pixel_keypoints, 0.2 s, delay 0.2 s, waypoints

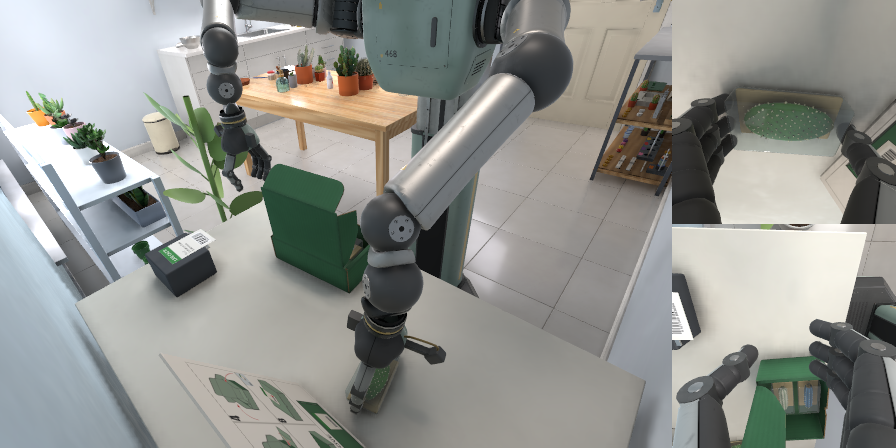R -227 -118 918, 9 81 58, 61 -51 61, 51, tips 0 -36 145, 23 33 147, 0 33 146, -23 33 146. L 62 254 604, -5 76 64, -47 55 -69, 101, tips 0 63 145, 23 -56 147, 0 -56 146, -23 -57 147. Base. Camera 1386, -9 -81 -58

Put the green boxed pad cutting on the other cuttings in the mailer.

R402367500402441498424422503t500500500i500500500m500500500r500500500 L544652485522754495546676480t500491501i500506500m500505500r500503500 B500500500
